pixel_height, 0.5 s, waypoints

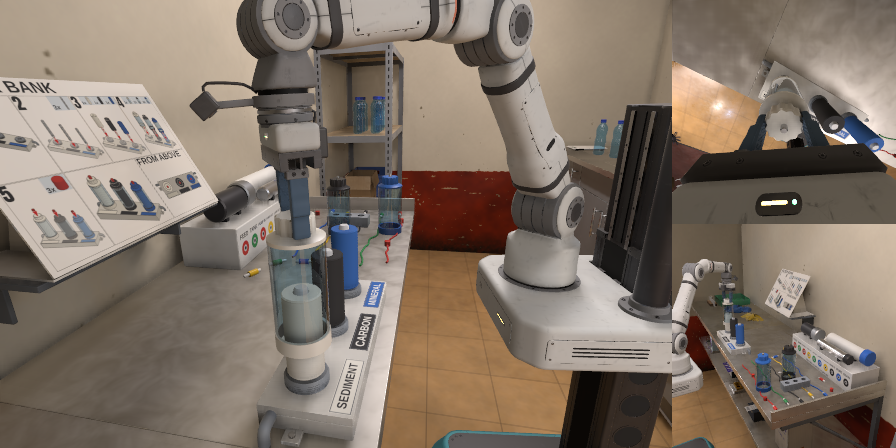R -56 141 460, 2 100 0, -35 0 94, 49. Base. Camera 413, -1 30 95, 100 3 0

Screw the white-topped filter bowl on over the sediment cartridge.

R297262216500500500490 B500500500
